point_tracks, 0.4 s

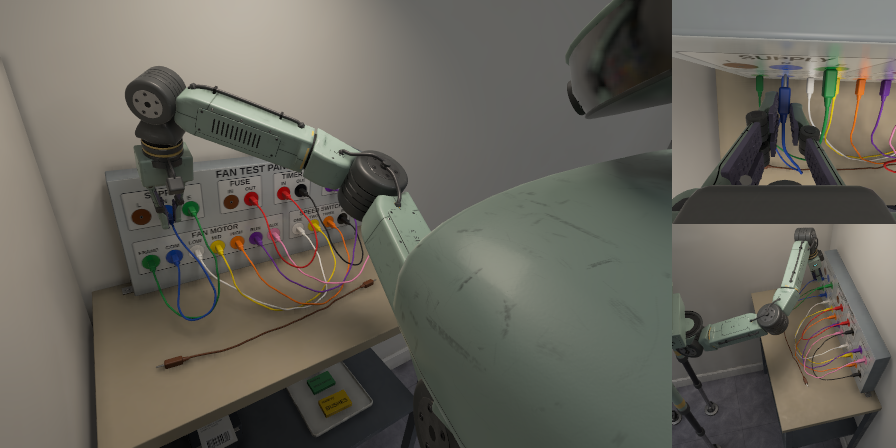R -329 -19 689, -24 72 65, 83 -20 53, 12. Base. Camera 529, 7 -89 -46
0: (163.8, 163.0, 0.611)
1: (160.1, 215.0, 0.680)
2: (177.5, 212.0, 0.697)
base: (0.000, 0.000, 0.000)

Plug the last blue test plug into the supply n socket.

0: (163.6, 161.7, 0.617)
1: (162.9, 212.9, 0.689)
2: (173.9, 210.9, 0.700)
